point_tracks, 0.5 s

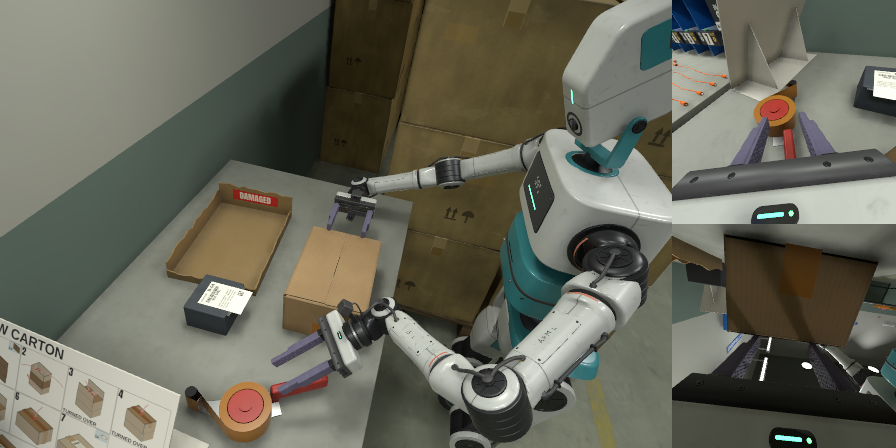R 30 14 1216, -21 53 -82, 97 22 -11, 89. L -115 319 890, -87 49 4, -32 -62 72, 55. Base. Camera 911, 10 -78 -62
0: (352.7, 207.2, 1.314)
1: (327.3, 223.9, 1.222)
2: (363.9, 232.1, 1.210)
10: (330.0, 346.4, 0.885)
11: (276.9, 358.4, 0.917)
12: (285.0, 389.7, 0.863)
base: (0.000, 0.000, 0.000)

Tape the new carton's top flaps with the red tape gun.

0: (353.1, 210.9, 1.320)
1: (327.7, 229.4, 1.230)
2: (364.4, 237.4, 1.218)
10: (326.7, 361.2, 0.922)
11: (276.0, 372.2, 0.954)
12: (283.3, 402.9, 0.900)
